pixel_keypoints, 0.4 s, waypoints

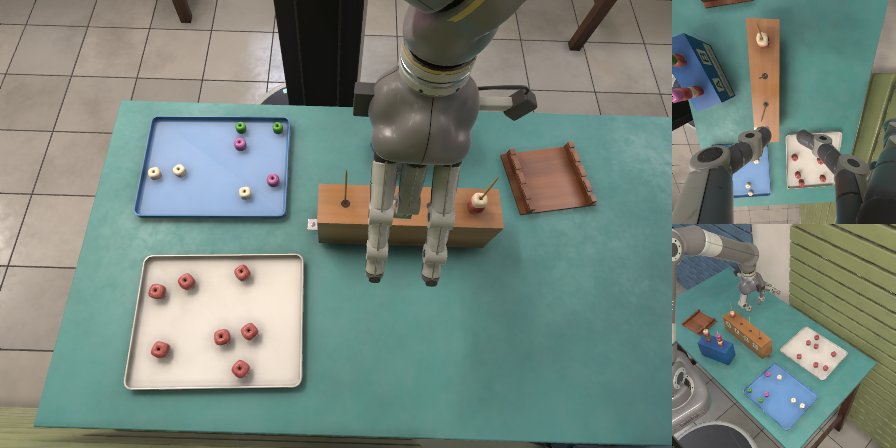R 80 -56 506, -1 42 91, -6 91 -42, 33, tips 0 -29 176, 30 124 157, 0 27 178, -30 124 157. Base. Camera 1512, 1 -37 -93

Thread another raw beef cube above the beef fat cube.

R448412571459457557455517556t500500500i500500500m500500500r500499501 B500500500
